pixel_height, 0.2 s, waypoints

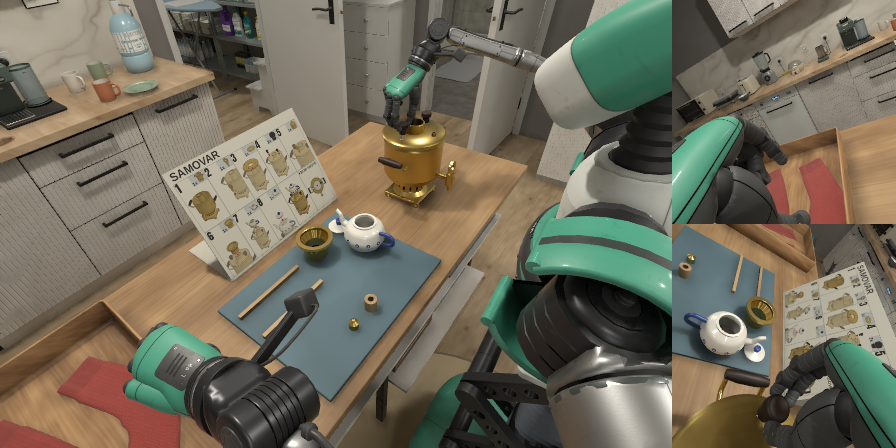R 143 439 898, 1 100 -1, -86 0 -51, 20, tips 15 28 124, 24 64 126, 6 61 125, -10 43 56, -22 42 51. L -218 419 241, -34 86 37, 83 46 -31, 32, tips 16 -14 124, 15 -79 126, 6 -44 74, -10 -40 66, -21 -39 60. Base. Camera 699, -4 65 76, 100 6 0

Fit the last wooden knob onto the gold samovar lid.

R401123257500500500485t501510498i499492498m500498499r500500500l501499501 L183360279500500500501t500500500i500500500m500500500r500500499l501500499 B500500500
